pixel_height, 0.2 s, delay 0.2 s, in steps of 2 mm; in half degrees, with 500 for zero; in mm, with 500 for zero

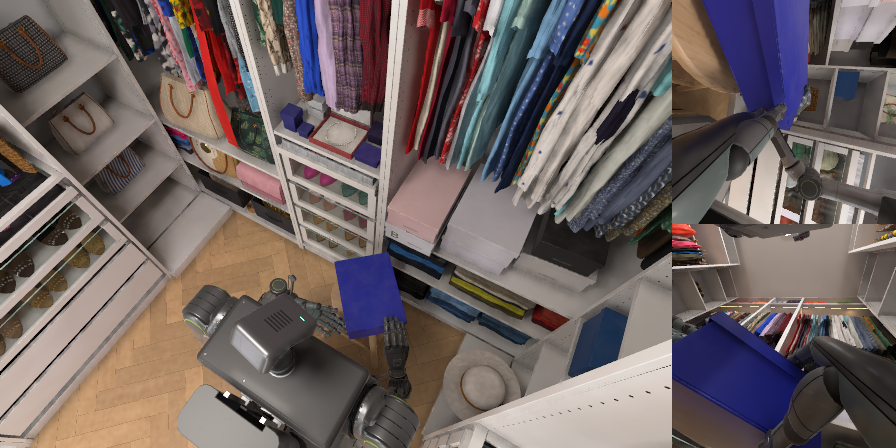R 120 1552 458, -12 0 99, 0 -100 0, 112, tips 16 -10 147, 24 124 148, 4 115 151, -16 116 146, -33 117 126. L -139 1476 434, 34 -42 -84, -81 -58 -4, 35, tips 66 -123 88, 31 -170 115, 6 -182 121, -21 -172 116, -47 -144 104. Camera 2107, -4 86 51, 100 5 0

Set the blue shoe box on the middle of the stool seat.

R384327259501500500485t504529504i500490503m501490500r501495501l500501500 L319329297501502499501i502499499m500500500r500500500l500501500
